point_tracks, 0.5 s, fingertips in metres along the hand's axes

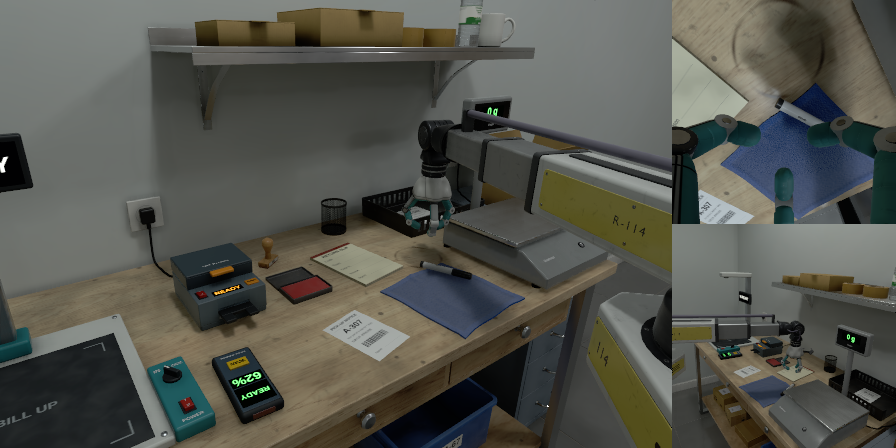R 237 18 1155, 0 93 37, 85 20 -49, 46, tips 0 -31 133, 26 15 132, -27 15 133. Camera 553, 0 -93 -37
0: (431.4, 185.1, 1.110)
1: (415.4, 227.3, 1.171)
2: (439.7, 232.7, 1.139)
3 thumb: (0.000, -0.031, 0.133)
4 index: (0.026, 0.015, 0.132)
5 middle: (-0.027, 0.015, 0.133)

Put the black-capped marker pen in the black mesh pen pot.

0: (430.5, 196.6, 1.120)
1: (414.7, 237.9, 1.181)
2: (438.8, 243.5, 1.149)
5 middle: (-0.026, 0.015, 0.133)
